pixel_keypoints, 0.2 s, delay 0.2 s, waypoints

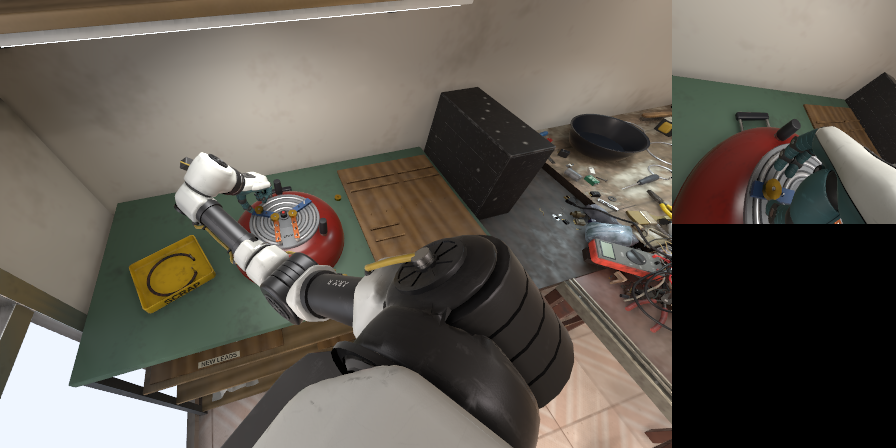R -229 -59 799, 0 63 78, 48 -68 55, 32, tips 14 23 124, 24 71 125, 6 71 125, -10 41 63, -22 39 58. Base. Head -51 51. Camera 732, 0 -63 -78

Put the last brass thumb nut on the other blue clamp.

R424397494429458493436439497t501500501i500501500m500500500r500500503l500500501 B500500500
